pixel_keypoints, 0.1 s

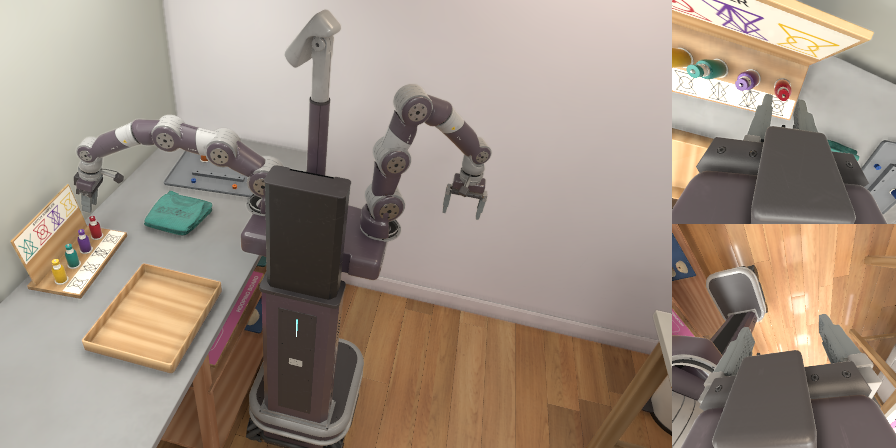R 400 -41 1743, -7 77 63, 97 20 -14, 94. L -825 -65 1830, -29 74 61, 7 -62 78, 33. Base. Camera 1316, 7 -77 -63

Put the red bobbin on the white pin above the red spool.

R632433500606474500641484500 L260413484261449484254463484 B500500500
